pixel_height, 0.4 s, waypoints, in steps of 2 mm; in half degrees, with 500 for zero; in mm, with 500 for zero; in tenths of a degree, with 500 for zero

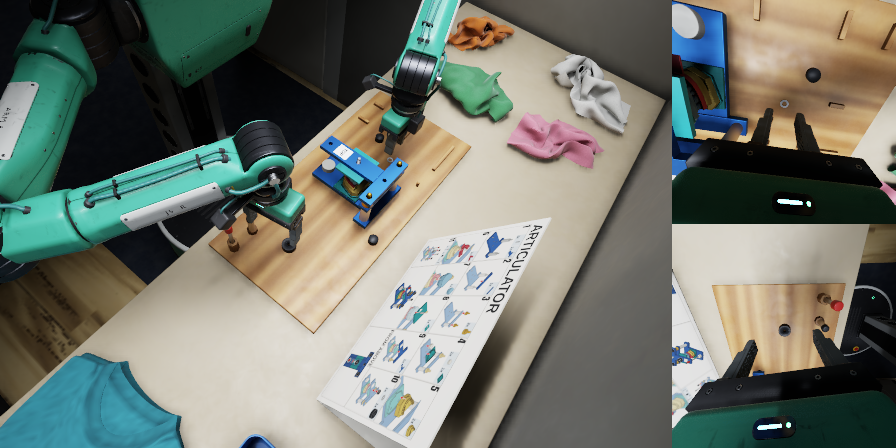R -68 660 363, 0 100 -1, -87 0 49, 83. L 194 739 644, 0 100 0, 63 0 78, 32. Base. Camera 1612, 6 87 49, 100 -7 0

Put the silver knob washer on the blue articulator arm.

R272226476 L390156411500500499500 B500500500
